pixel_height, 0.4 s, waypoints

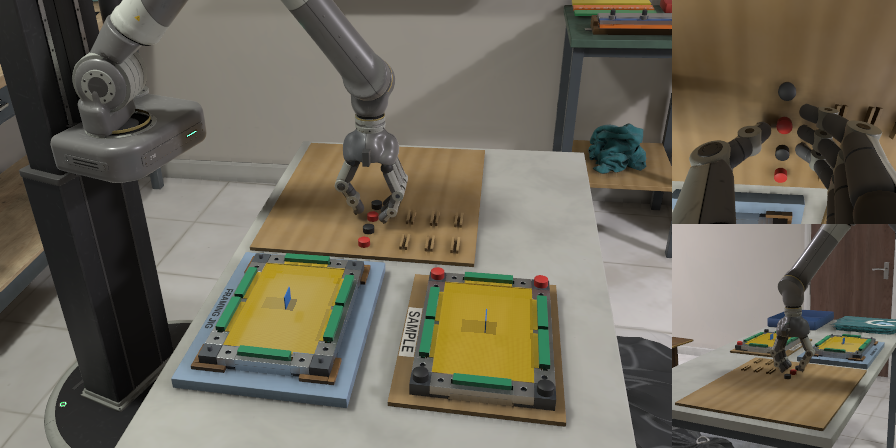R 39 739 1343, 0 100 0, 98 0 -20, 35, tips 0 -30 176, 30 29 178, 0 29 178, -30 29 178. Camera 782, -3 50 86, 100 5 0

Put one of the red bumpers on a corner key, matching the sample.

R371208033500500500482t500512500i500488500m500488500r500488500
